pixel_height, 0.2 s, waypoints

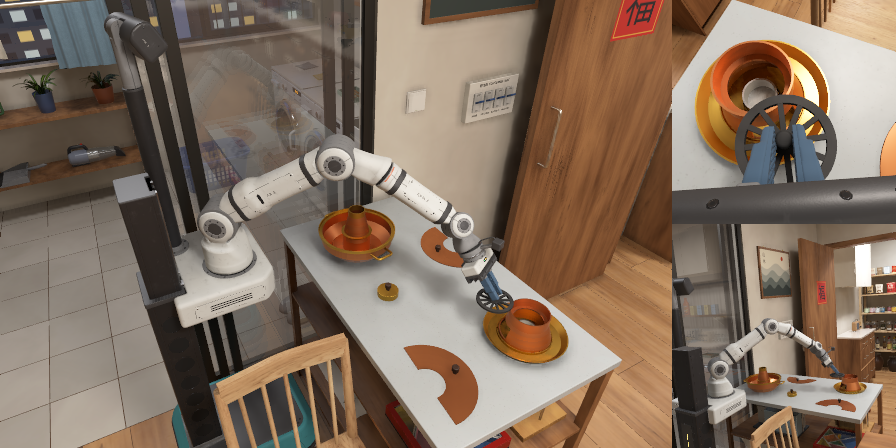R 421 914 984, 49 80 -35, -57 0 -82, 15. Base. Camera 1059, -1 56 83, 100 2 0

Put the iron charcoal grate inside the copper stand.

R511291148500492499485 B500500500
